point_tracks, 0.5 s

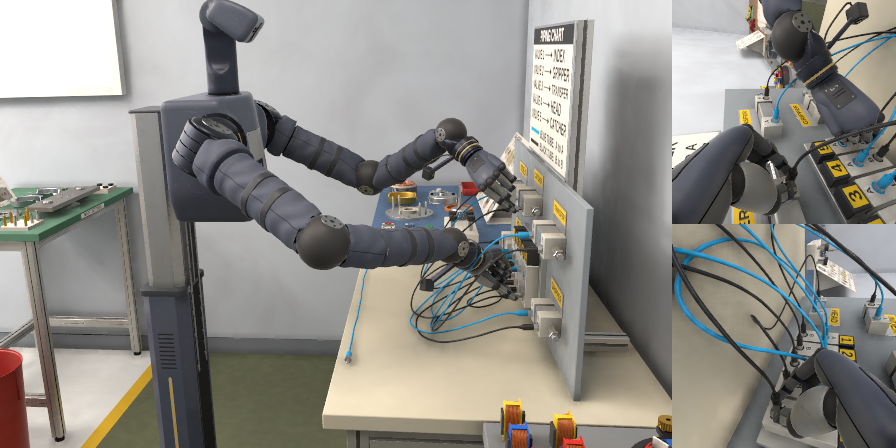R 382 152 1442, 76 64 7, 13 -26 96, 0, tips 15 36 125, 17 57 126, 6 45 64, -10 42 57, -22 41 52. L 383 -39 1447, 73 68 8, 14 -26 96, 0, tips 14 -37 124, 17 -58 126, 7 -44 64, -10 -43 57, -22 -41 52. Base. Camera 604, -3 -97 -26
0: (468.6, 257.4, 1.434)
1: (510.2, 294.2, 1.433)
2: (509.1, 290.9, 1.452)
3: (0.015, 0.036, 0.125)
4: (0.017, 0.057, 0.126)
5: (0.006, 0.045, 0.064)
6: (-0.010, 0.042, 0.057)
7: (-0.022, 0.041, 0.052)
10: (470.8, 167.4, 1.438)
11: (509.2, 204.0, 1.457)
12: (510.3, 206.1, 1.438)
13: (0.014, -0.037, 0.124)
14: (0.017, -0.058, 0.126)
15: (0.007, -0.044, 0.064)
16: (-0.010, -0.043, 0.057)
17: (-0.022, -0.041, 0.052)
base: (0.000, 0.000, 0.000)

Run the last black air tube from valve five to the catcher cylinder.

0: (472.4, 258.5, 1.432)
1: (514.0, 295.3, 1.431)
2: (512.8, 292.0, 1.451)
3: (0.018, 0.066, 0.112)
4: (0.021, 0.030, 0.112)
5: (0.006, 0.044, 0.063)
6: (-0.010, 0.043, 0.056)
7: (-0.022, 0.042, 0.051)
10: (474.9, 168.5, 1.438)
11: (513.3, 205.1, 1.457)
12: (514.4, 207.2, 1.437)
13: (0.017, -0.068, 0.110)
14: (0.022, -0.028, 0.111)
15: (0.007, -0.045, 0.062)
17: (-0.021, -0.042, 0.051)
